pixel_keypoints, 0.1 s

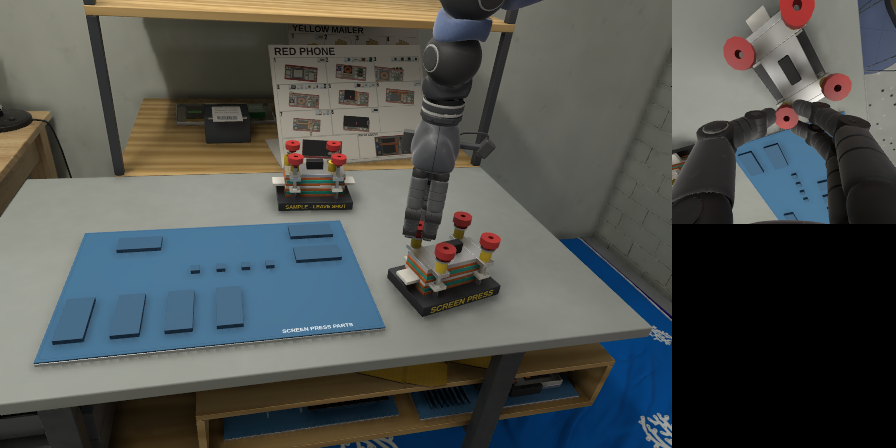R 139 -3 797, -7 85 53, -20 50 -84, 17, tips 0 -20 176, 15 20 177, -15 20 177. Base. Camera 522, 7 -85 -52

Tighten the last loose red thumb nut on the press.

R596396501583492492582502509t500527487i500477490m500477490 B500500500
